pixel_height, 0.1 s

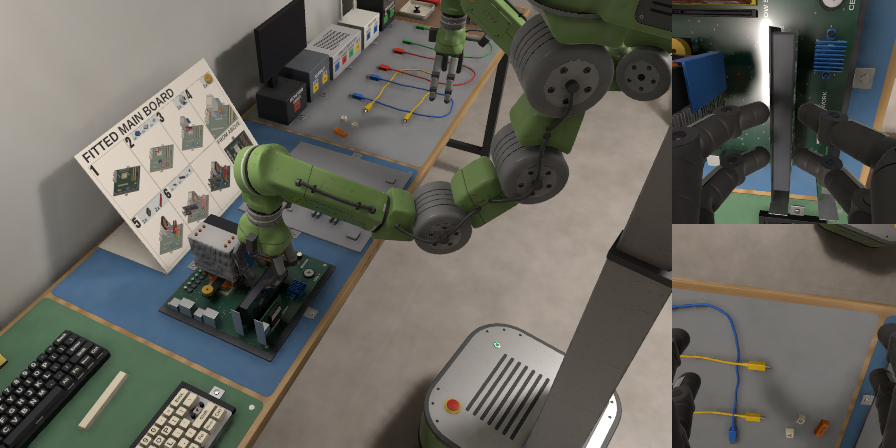R 263 772 1322, 0 100 0, -32 0 -95, 126, tips 18 -74 147, 18 74 147, -18 74 147, -18 -74 147. L -147 830 741, -10 99 3, 88 10 -46, 19, tips 19 17 145, 18 -18 145, -18 -18 145, -18 15 145. Base. Camera 930, -1 69 72, 100 2 0

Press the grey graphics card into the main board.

R445081159500500500500 L268257143501500502508t500506501i500494501m500494501r500508501 B500500500
